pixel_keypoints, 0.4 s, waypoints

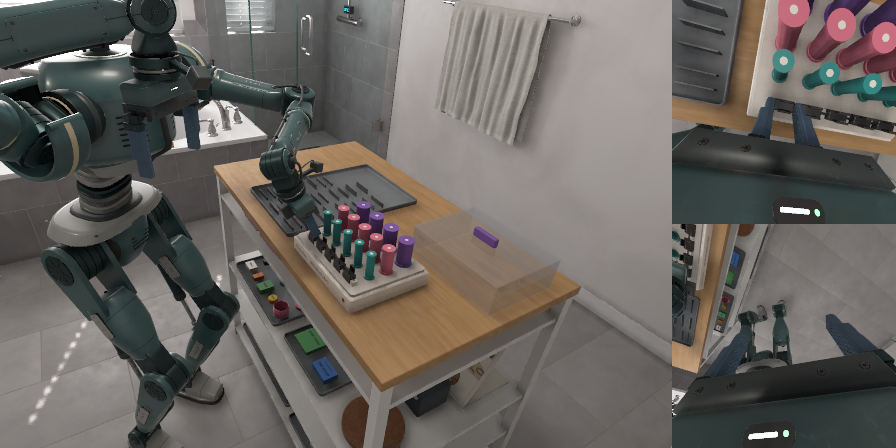R -260 -110 681, -5 84 53, -31 50 -81, 110. L -58 11 1060, 32 67 67, 50 48 -72, 26. Base. Camera 662, 5 -84 -53

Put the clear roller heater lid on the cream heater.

R323279500 L459428484482491484473477485
